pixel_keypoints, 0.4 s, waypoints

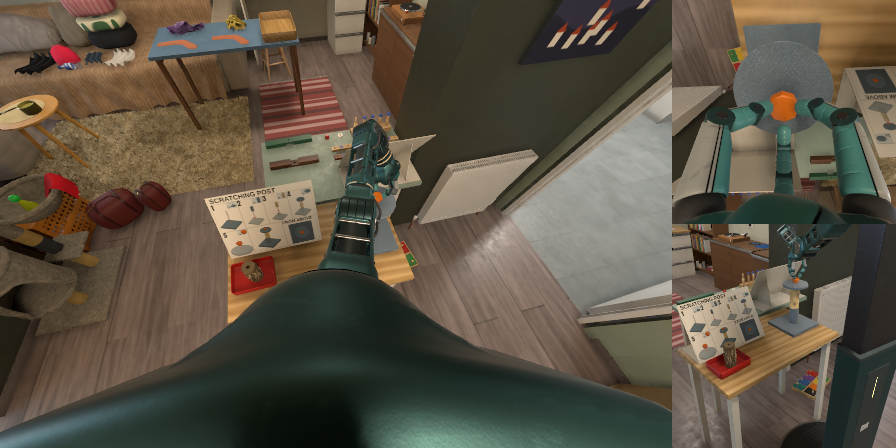R 152 -114 812, -1 50 87, -95 -29 16, 30, tips 0 -24 153, 21 12 153, -20 11 152. Base. Camera 971, 0 -50 -87

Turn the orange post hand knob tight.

R548416494545447505537455482t500500500i500500500m500500500 B500500500
